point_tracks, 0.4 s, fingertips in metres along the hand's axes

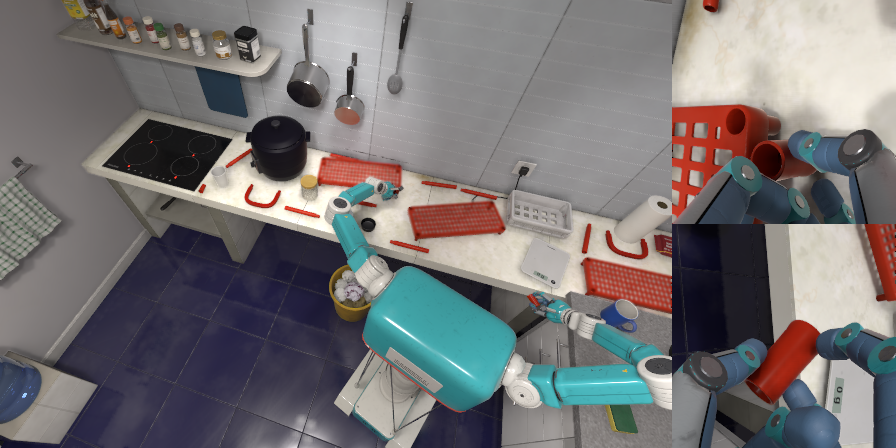R 768 298 1314, -22 -15 96, 88 -46 13, 18, tips 0 -23 128, 33 0 123, 0 8 123, 17 0 79. L 297 -160 1773, 57 9 82, 54 72 -45, 18, tips 0 13 123, -17 0 79, 0 -19 126, -33 0 123. Base. Camera 1408, 1 -58 -82
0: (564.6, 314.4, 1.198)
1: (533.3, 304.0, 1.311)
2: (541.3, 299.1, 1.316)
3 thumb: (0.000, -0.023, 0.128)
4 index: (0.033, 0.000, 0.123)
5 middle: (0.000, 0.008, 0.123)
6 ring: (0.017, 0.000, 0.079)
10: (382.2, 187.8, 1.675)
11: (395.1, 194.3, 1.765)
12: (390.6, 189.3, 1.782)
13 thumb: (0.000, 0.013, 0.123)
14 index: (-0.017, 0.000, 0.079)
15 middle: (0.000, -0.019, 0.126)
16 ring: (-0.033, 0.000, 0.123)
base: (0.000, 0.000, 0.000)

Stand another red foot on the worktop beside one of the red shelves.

0: (564.6, 314.4, 1.198)
1: (534.9, 303.0, 1.312)
2: (539.8, 300.1, 1.315)
3 thumb: (0.000, -0.019, 0.127)
4 index: (0.034, 0.000, 0.124)
5 middle: (0.000, 0.003, 0.121)
6 ring: (0.017, 0.000, 0.080)
10: (383.4, 189.2, 1.673)
11: (395.4, 194.7, 1.766)
12: (392.7, 191.6, 1.776)
13 thumb: (0.000, 0.009, 0.121)
15 middle: (0.000, -0.013, 0.125)
16 ring: (-0.033, 0.000, 0.124)
base: (0.000, 0.000, -0.001)
